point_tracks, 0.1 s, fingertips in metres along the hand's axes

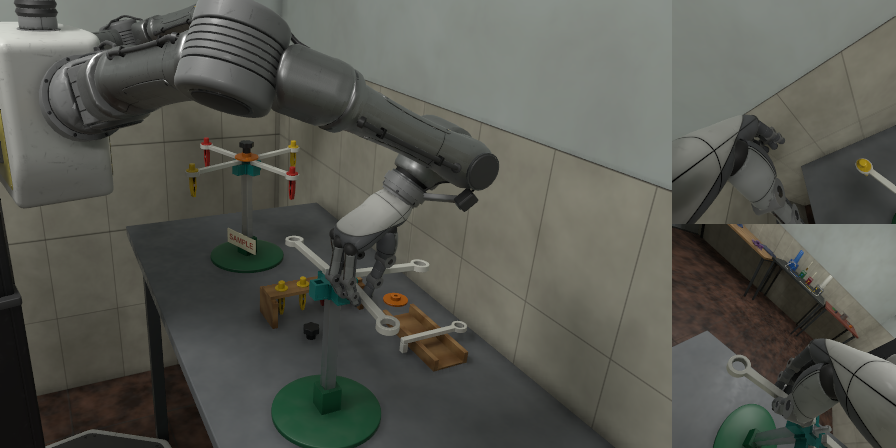R 35 98 868, -8 89 44, -87 15 -46, 7, tips 17 38 134, 25 61 135, 7 61 135, -11 47 60. L -176 -391 1613, -5 92 39, -80 20 -57, 104, tips 9 10 133, 25 -112 135, 7 -113 135, -11 -113 131. Base. Camera 705, 5 -92 -39
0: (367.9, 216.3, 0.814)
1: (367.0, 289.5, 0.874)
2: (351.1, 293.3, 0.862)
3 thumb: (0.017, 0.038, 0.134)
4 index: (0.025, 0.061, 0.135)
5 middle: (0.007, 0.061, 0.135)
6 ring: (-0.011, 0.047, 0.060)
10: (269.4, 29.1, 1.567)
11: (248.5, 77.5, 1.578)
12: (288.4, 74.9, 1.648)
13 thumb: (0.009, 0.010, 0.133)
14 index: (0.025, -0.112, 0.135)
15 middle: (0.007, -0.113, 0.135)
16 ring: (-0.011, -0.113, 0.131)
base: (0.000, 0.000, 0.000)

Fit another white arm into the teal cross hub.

0: (371.4, 211.1, 0.828)
1: (366.4, 287.9, 0.876)
2: (354.6, 289.9, 0.866)
3 thumb: (0.013, 0.059, 0.126)
4 index: (0.023, 0.050, 0.130)
5 middle: (0.006, 0.052, 0.131)
6 ring: (-0.011, 0.046, 0.060)
10: (269.5, 29.2, 1.567)
11: (248.7, 77.6, 1.578)
12: (288.5, 75.0, 1.649)
